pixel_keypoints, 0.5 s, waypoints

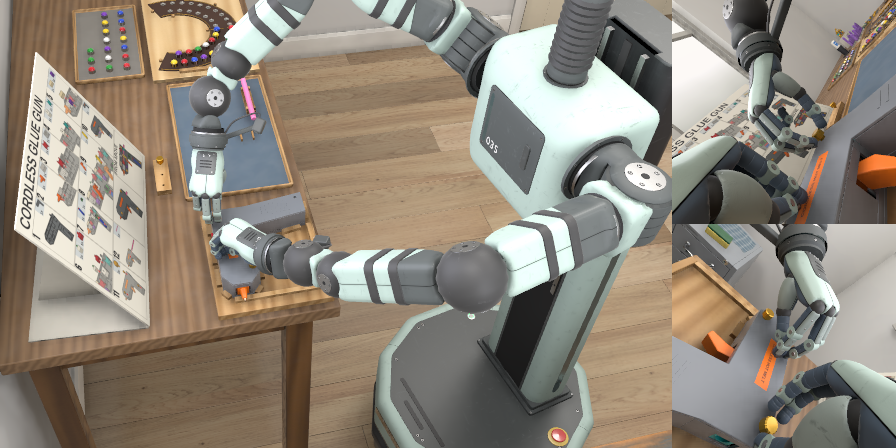R -213 -24 1416, -4 68 74, -6 73 -68, 18, tips 13 24 104, 20 56 105, 5 55 105, -8 34 55. L -183 43 1364, -46 35 82, 66 75 5, 0, tips 11 -40 102, 18 -40 105, 3 -42 105, -11 -42 102. Base. Camera 1096, 4 -68 -73

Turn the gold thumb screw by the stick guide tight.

R375407502381467503378494501t500499500i500501500m500501500r500500500 L419505507399550506389534507t502499500i500504499m500503499r500500500
